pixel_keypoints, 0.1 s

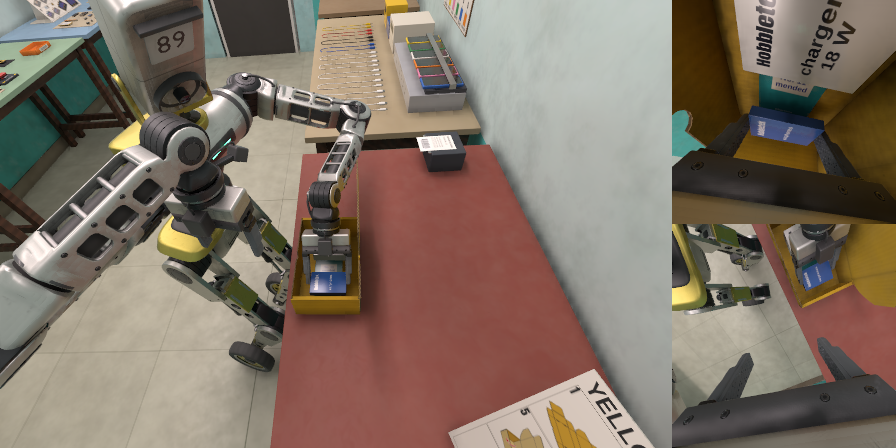R -181 34 546, 7 64 77, 97 14 -21, 89. L -19 134 782, 4 96 28, 100 -2 -7, 87. Base. Camera 731, -7 -64 -77

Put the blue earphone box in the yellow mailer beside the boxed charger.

L489515515511583514473584513 B500500500
